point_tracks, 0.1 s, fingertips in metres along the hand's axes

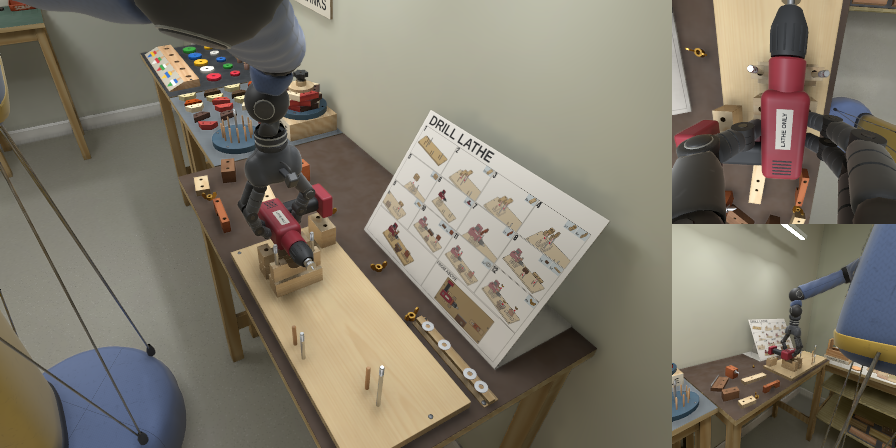R -117 -7 980, 1 78 63, -88 31 -37, 49, tips 0 -37 176, 15 35 178, -15 35 178. Base. Camera 749, 0 -78 -63
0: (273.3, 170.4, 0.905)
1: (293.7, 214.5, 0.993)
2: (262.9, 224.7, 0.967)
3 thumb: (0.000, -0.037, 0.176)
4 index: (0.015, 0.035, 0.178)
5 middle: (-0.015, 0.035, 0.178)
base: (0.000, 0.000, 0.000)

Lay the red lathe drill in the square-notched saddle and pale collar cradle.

0: (272.7, 172.8, 0.906)
1: (290.5, 217.3, 0.992)
2: (266.2, 225.5, 0.972)
3 thumb: (0.000, -0.014, 0.169)
4 index: (0.015, 0.016, 0.173)
5 middle: (-0.015, 0.017, 0.173)
